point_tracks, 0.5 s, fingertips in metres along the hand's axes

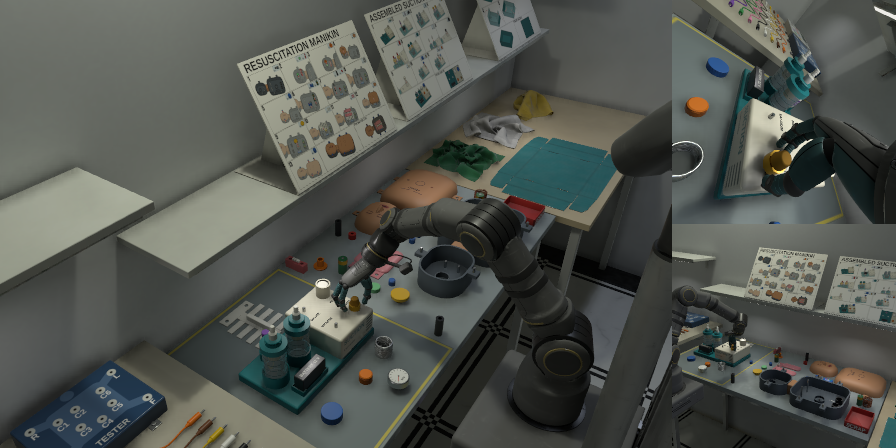R 42 185 1386, 1 82 57, -94 20 -28, 39, tips 12 14 104, 21 65 105, 5 65 105. Base. Camera 1018, 0 -84 -55
0: (353.7, 261.6, 1.319)
1: (364.8, 299.2, 1.395)
2: (341.3, 305.1, 1.378)
3 thumb: (0.012, 0.014, 0.104)
4 index: (0.021, 0.065, 0.105)
5 middle: (0.005, 0.065, 0.105)
base: (0.000, 0.000, 0.000)

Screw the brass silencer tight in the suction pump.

0: (354.4, 261.6, 1.321)
1: (355.5, 296.0, 1.407)
2: (352.2, 309.1, 1.368)
3 thumb: (0.012, 0.020, 0.104)
4 index: (0.020, 0.057, 0.105)
5 middle: (0.005, 0.058, 0.105)
